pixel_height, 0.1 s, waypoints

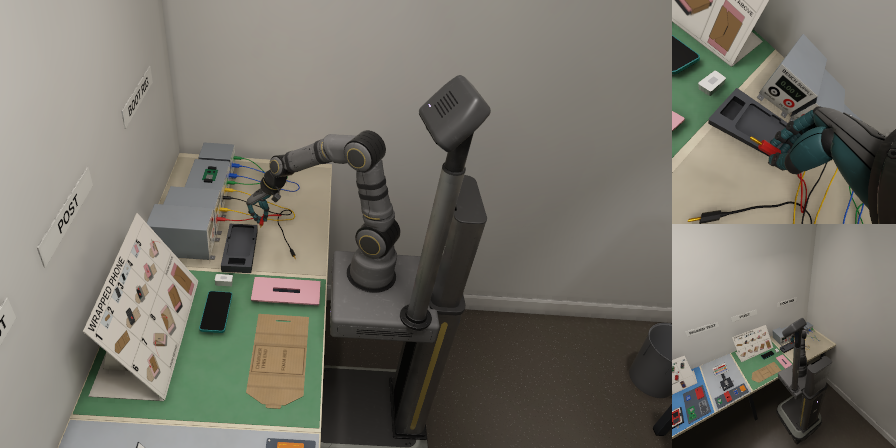R -149 1173 1392, 20 98 -8, -96 21 20, 6, tips 11 27 105, 21 45 106, 5 46 105. Base. Camera 1314, 5 65 76, 100 -8 0

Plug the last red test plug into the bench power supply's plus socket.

R253216140495564500494t502516495i497493498m500495497 B500501500
